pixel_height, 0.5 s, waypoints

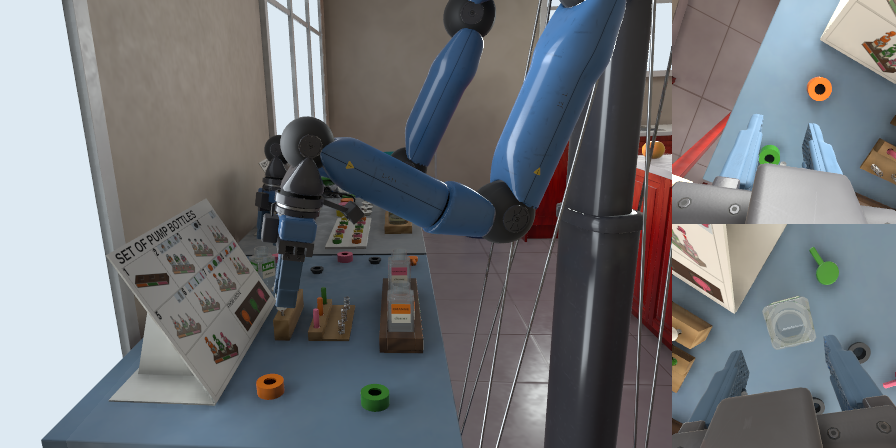R -185 358 1245, -16 98 -13, -60 1 80, 74. L -89 290 707, -21 98 -3, -17 0 99, 40. Base. Camera 499, -1 26 97, 100 5 0

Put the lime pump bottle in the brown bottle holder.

R268237139501502501500 L285291210 B500500500
